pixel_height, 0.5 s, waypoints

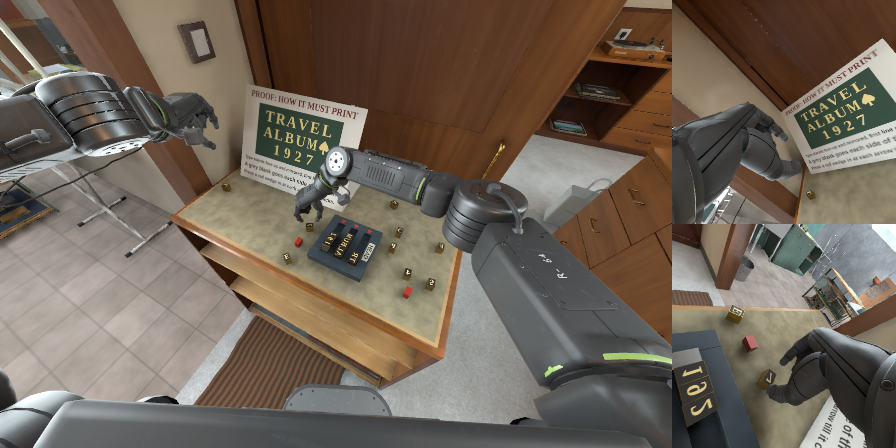R -76 476 422, -1 100 0, -100 -1 -6, 19, tips 13 17 104, 13 61 106, 5 36 62, -8 34 55, -18 33 50. L -243 224 421, 3 88 47, -4 47 -88, 20, tips 12 -17 105, 12 -61 106, 5 -37 62, -8 -34 55, -18 -33 50. Base. Camera 539, 0 76 65, 100 0 0

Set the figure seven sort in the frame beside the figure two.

R308224035501501499499t500499500i500500500m500500500r500500500l500500500 L212133315500500500499t500500500i500500500m500500500r500500499l500500500 B500500500
